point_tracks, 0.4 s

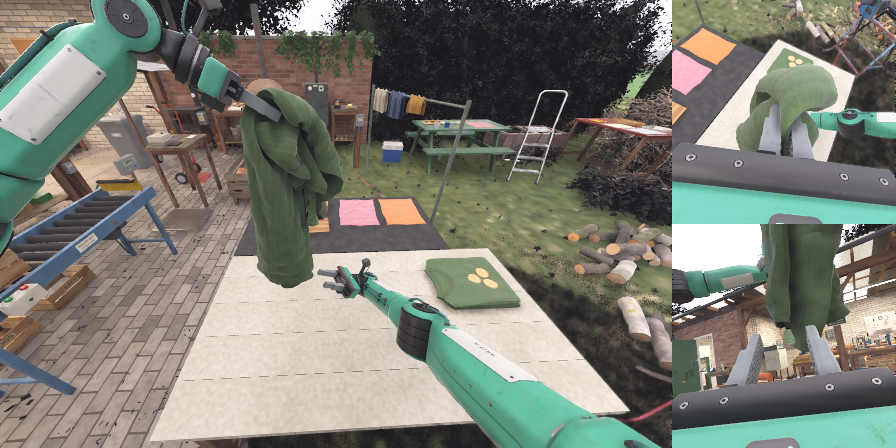R -39 179 737, -76 -27 -59, -39 -53 75, 47. L -122 -214 433, 75 28 60, 39 54 -74, 7. Base. Head -2 36. Camera 861, 0 -81 -59
0: (349.7, 281.7, 0.808)
1: (326.9, 284.9, 0.712)
2: (319.8, 270.3, 0.762)
10: (203.5, 70.0, 0.362)
11: (273.3, 113.8, 0.423)
12: (270.8, 111.3, 0.443)
base: (0.000, 0.000, 0.000)
head: (-0.041, 0.629)

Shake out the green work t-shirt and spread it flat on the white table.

0: (350.0, 281.6, 0.808)
1: (327.4, 284.8, 0.712)
2: (320.3, 270.2, 0.763)
10: (204.4, 69.8, 0.361)
11: (274.1, 113.5, 0.423)
12: (271.6, 111.1, 0.443)
